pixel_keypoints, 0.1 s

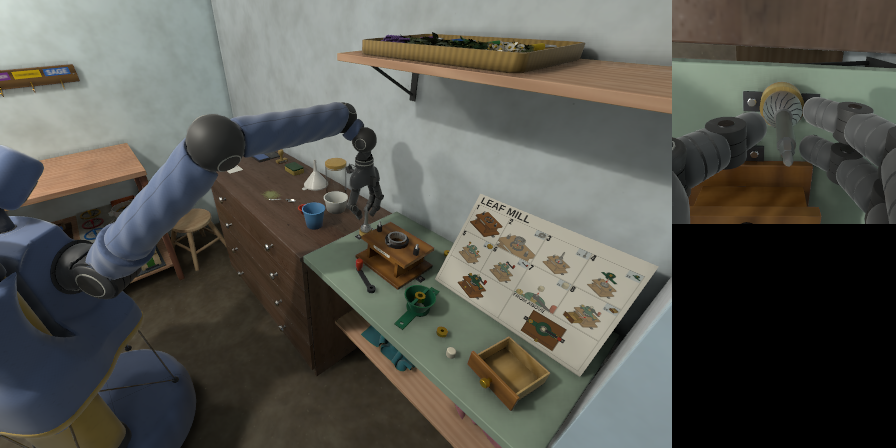R 102 -44 1143, 6 81 58, 79 -39 47, 25, tips 0 -24 176, 15 23 178, -15 23 178. Base. Camera 699, -2 -83 -56

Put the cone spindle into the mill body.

R527438504522488502533479506i500500500m500501500 B500500500
